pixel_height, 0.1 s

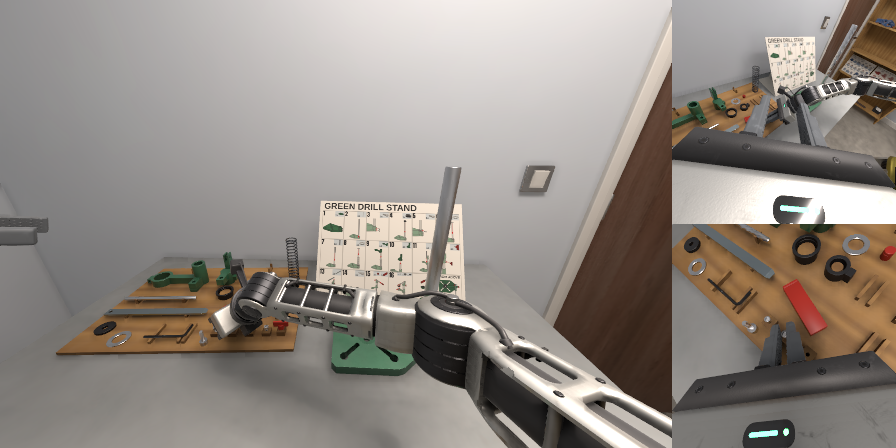R -244 397 406, -56 70 43, 61 0 79, 8. L -386 107 259, 75 26 61, 63 0 -77, 38. Base. Head -5 21. Camera 447, 0 36 93, 100 0 0

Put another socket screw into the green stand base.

R234317068498508507492 L026229340 B500500500 E500500
